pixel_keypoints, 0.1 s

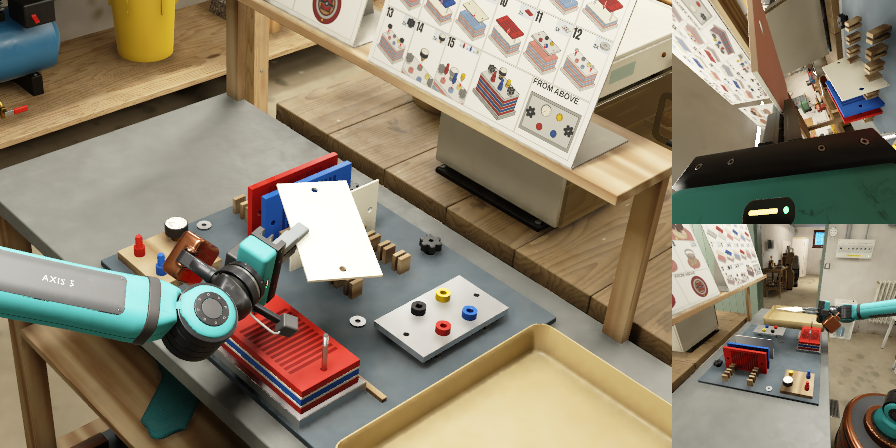R -54 16 1605, 56 -50 66, -18 70 69, 3. Base. Camera 1146, 5 -82 -56

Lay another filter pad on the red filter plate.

R409646476445560485445575483 B500500500
